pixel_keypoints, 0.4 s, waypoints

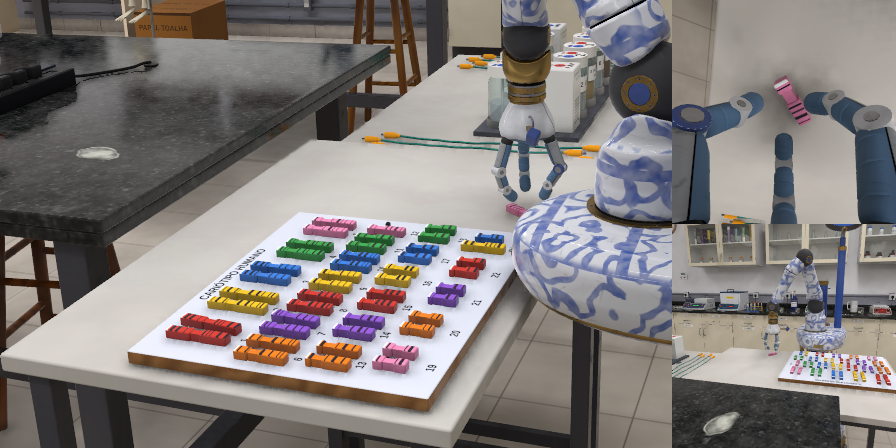R 310 -57 1816, 6 93 36, -84 -15 53, 41, tips 0 -29 147, 25 14 147, -25 14 146. Base. Camera 1506, -5 -93 -35

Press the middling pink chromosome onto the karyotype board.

R688353503704462503673455502t500500500i500500500m500500500 B500500500
